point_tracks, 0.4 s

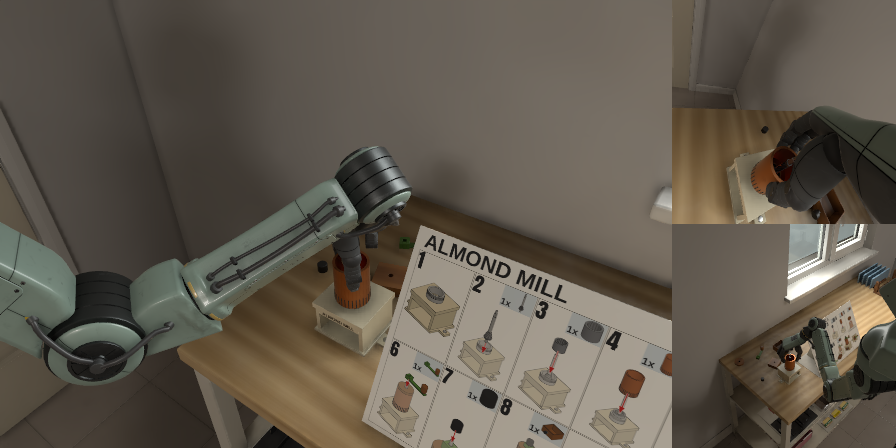R 22 64 861, 6 79 62, -10 -61 79, 50, tips 20 21 148, 31 90 150, 8 91 149, -13 48 76. Camera 727, -6 -78 -62
0: (345.8, 201.7, 0.788)
1: (352.0, 279.8, 0.834)
2: (346.4, 249.8, 0.889)
3: (0.020, 0.021, 0.148)
4: (0.031, 0.090, 0.150)
5: (0.008, 0.091, 0.149)
6: (-0.013, 0.048, 0.076)

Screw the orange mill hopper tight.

0: (345.4, 201.5, 0.788)
1: (340.2, 274.9, 0.844)
2: (358.1, 253.6, 0.880)
3: (0.022, 0.044, 0.144)
4: (0.030, 0.076, 0.148)
5: (0.008, 0.079, 0.147)
6: (-0.013, 0.049, 0.071)
